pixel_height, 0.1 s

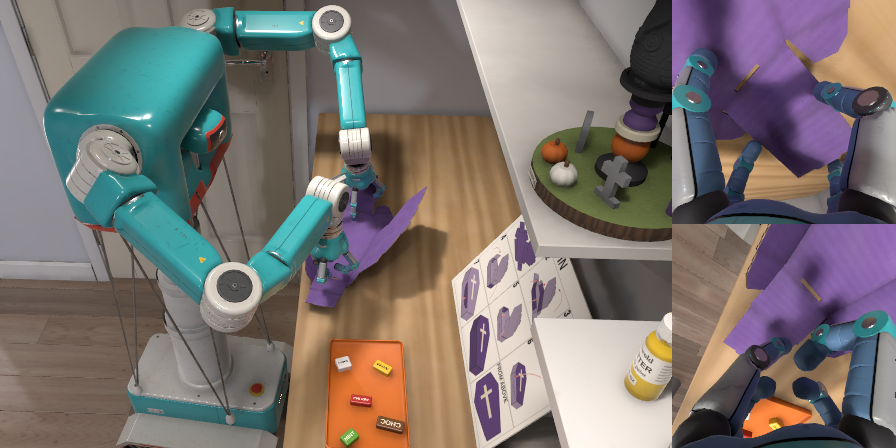R -11 938 903, 0 100 0, 97 -1 -24, 6, tips 0 0 123, 20 0 91, 0 20 90, -19 0 91. L 68 960 1214, 9 94 34, -97 0 26, 68, tips 0 41 122, 73 0 122, 0 -40 121, -76 0 121. Base. Camera 998, 0 66 75, 100 -1 0

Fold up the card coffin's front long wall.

R328273060500500500501t500500500i500500500m500500501r501500501 L360192036496500501505t500503501i499500500m500497502r500500500 B500500500
